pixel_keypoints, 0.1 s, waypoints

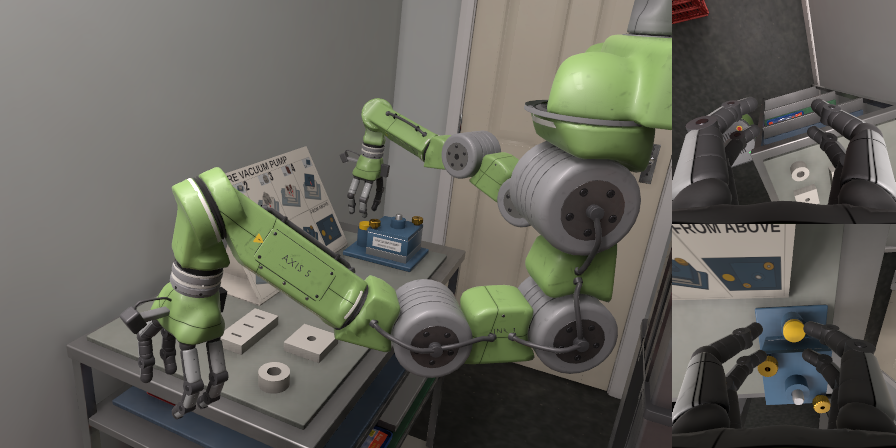R 75 -45 1523, -12 90 42, 48 -31 82, 45, tips 19 -31 147, 18 30 146, -18 30 146, -18 -30 146. L -208 209 726, -25 91 34, -71 -41 57, 59, tips 18 38 147, 18 -38 147, -18 -38 147, -18 38 147. Base. Camera 644, 5 -93 -36

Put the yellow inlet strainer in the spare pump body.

R528421425498481435516468444t500493500i500509500m500507500r500493500 L355621499324715498356765501t500500500i500500500m500500500r500500500 B500500500
